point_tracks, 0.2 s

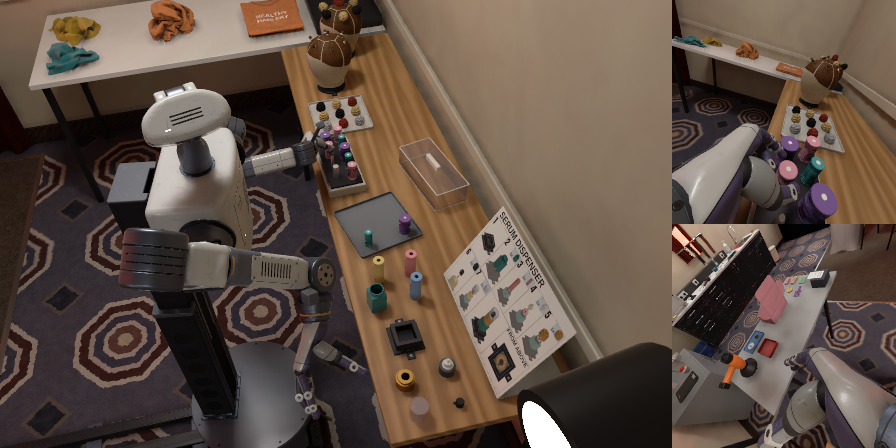R 4 312 1081, 66 75 -5, -75 66 0, 96, tips 15 -12 123, 21 106 124, 4 106 125, -13 107 122, -28 104 102. L -31 -287 2073, 65 6 76, 60 57 -56, 23, tips 15 -21 124, 15 -74 126, 6 -43 73, -10 -40 65, -22 -40 57. Base. Camera 1439, -5 -68 -74
0: (295.0, 341.6, 1.086)
1: (360.6, 370.1, 1.081)
2: (313.7, 411.2, 1.081)
3: (0.015, -0.012, 0.123)
4: (0.021, 0.106, 0.124)
5: (0.004, 0.106, 0.125)
6: (-0.013, 0.107, 0.122)
7: (-0.028, 0.104, 0.102)
10: (303.0, 137.0, 1.983)
11: (329.9, 145.6, 2.061)
12: (322.8, 139.8, 2.085)
13: (0.015, -0.021, 0.124)
14: (0.015, -0.074, 0.126)
15: (0.006, -0.043, 0.073)
16: (-0.010, -0.040, 0.065)
17: (-0.022, -0.040, 0.057)
base: (0.000, 0.000, 0.000)

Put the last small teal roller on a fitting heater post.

0: (294.7, 341.6, 1.086)
1: (360.4, 370.1, 1.081)
2: (313.5, 411.2, 1.081)
10: (303.1, 134.7, 1.953)
11: (331.3, 145.1, 2.026)
12: (325.1, 138.8, 2.051)
14: (0.015, -0.073, 0.126)
15: (0.006, -0.044, 0.074)
16: (-0.010, -0.041, 0.065)
17: (-0.022, -0.040, 0.059)
base: (0.000, 0.000, -0.001)
